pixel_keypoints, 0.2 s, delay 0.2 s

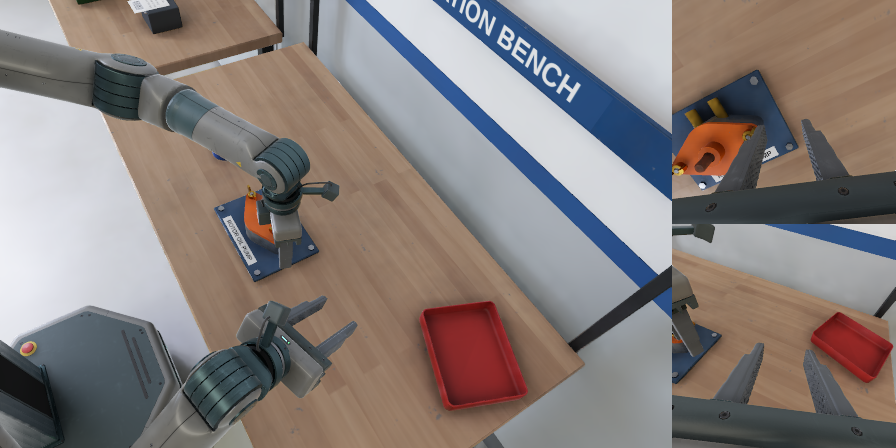R -4 153 775, 50 -16 85, 75 58 -33, 55. L -108 54 962, -9 57 82, 22 81 -54, 49. Camera 910, 8 -57 -82

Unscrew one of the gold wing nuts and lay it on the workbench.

R455676500 L444459528447532526443491525
